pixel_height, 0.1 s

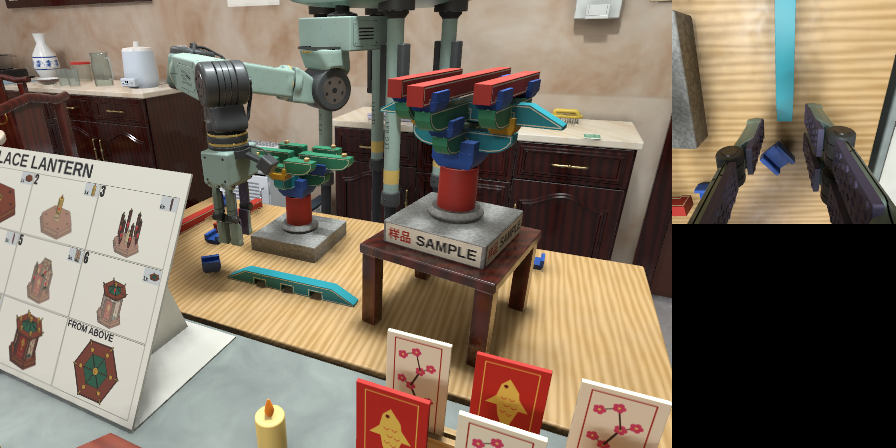R -176 321 739, 0 100 1, -41 1 -91, 33. Base. Camera 421, -1 39 92, 100 2 0

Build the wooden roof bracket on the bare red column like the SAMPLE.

R239245068499500500500
